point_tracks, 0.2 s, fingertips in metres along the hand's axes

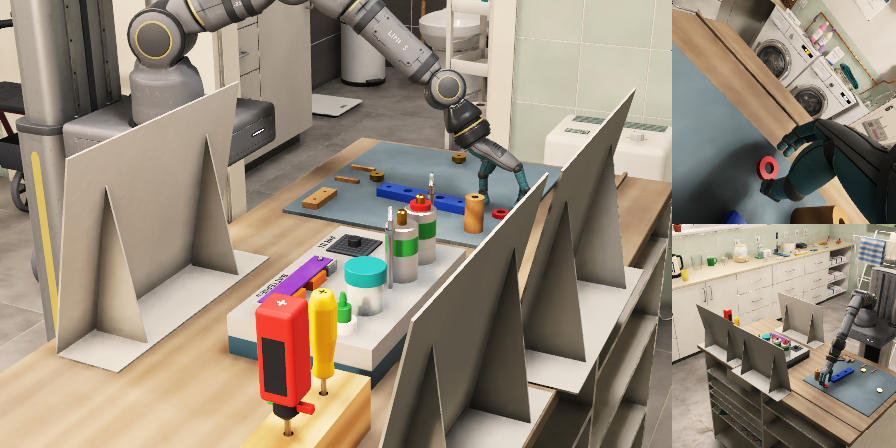R 285 -40 1753, 1 92 40, 89 17 -42, 41, tips 12 12 104, 20 66 105, 6 66 105. Base. Camera 689, -1 -92 -39
0: (504.3, 133.5, 1.706)
1: (483.4, 197.0, 1.766)
2: (517.5, 202.8, 1.740)
3 thumb: (0.012, 0.012, 0.104)
4 index: (0.020, 0.066, 0.105)
5 middle: (0.006, 0.066, 0.105)
base: (0.000, 0.000, 0.000)

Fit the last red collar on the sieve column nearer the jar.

0: (503.8, 134.3, 1.706)
1: (483.0, 197.7, 1.767)
2: (517.3, 203.5, 1.741)
3 thumb: (0.013, 0.012, 0.104)
4 index: (0.020, 0.067, 0.105)
